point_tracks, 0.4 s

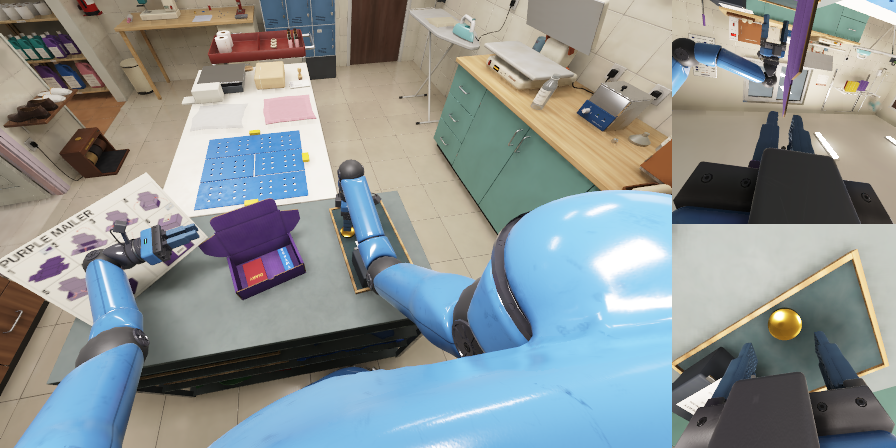R 45 -17 914, 1 60 80, 10 -79 60, 72. L -406 22 708, 90 -36 26, -44 -71 54, 16. Base. Camera 819, -1 -60 -80
0: (348.5, 195.7, 0.818)
1: (346.4, 228.5, 0.886)
2: (348.1, 208.8, 0.941)
10: (145.3, 247.1, 0.677)
11: (190.8, 226.3, 0.718)
12: (192.5, 235.6, 0.698)
base: (0.000, 0.000, 0.000)

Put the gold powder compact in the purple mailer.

0: (348.1, 196.9, 0.822)
1: (346.3, 229.4, 0.890)
2: (348.1, 209.7, 0.946)
10: (145.1, 247.2, 0.676)
11: (190.7, 226.3, 0.717)
12: (192.3, 235.7, 0.698)
